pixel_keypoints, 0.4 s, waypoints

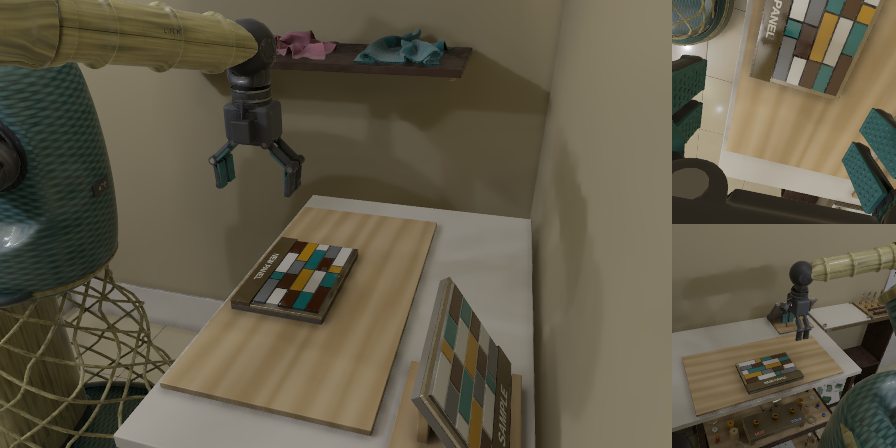R -133 -63 940, 1 89 46, 95 13 -27, 112. Base. Camera 617, -2 -89 -46

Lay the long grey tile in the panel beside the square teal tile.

done
